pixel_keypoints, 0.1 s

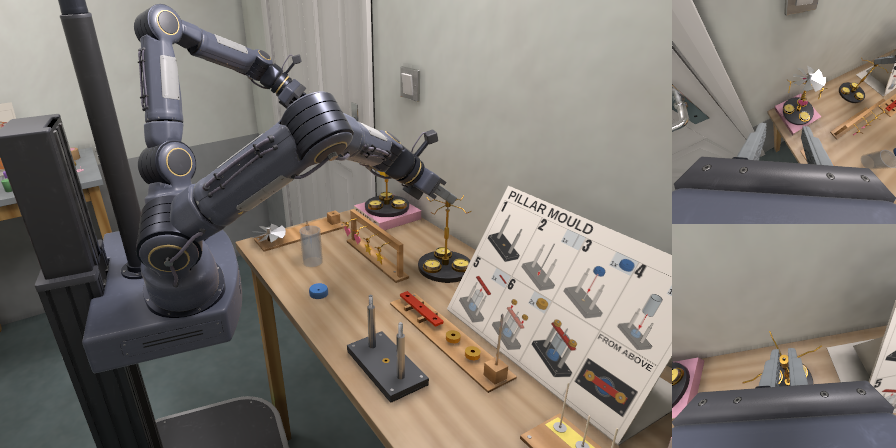R 266 -64 1212, 75 41 52, 37 39 -84, 11. L -54 -331 1538, 78 60 19, -14 45 -88, 50. Camera 699, -6 -89 -45

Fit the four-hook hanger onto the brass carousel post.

R577429504608461502613467507 L449296500479339500483330500
